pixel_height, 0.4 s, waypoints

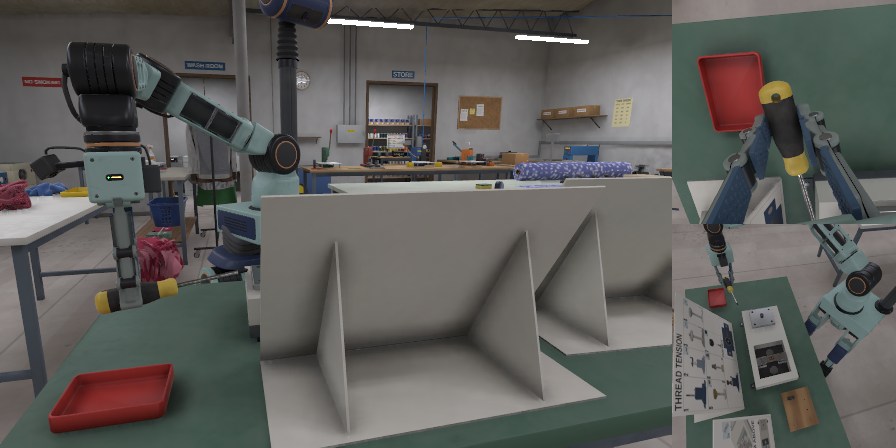R -279 195 527, 3 100 -2, -42 3 91, 31. Base. Camera 318, 0 20 98, 100 0 0

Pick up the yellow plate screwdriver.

R142307065503575517469 B500500500
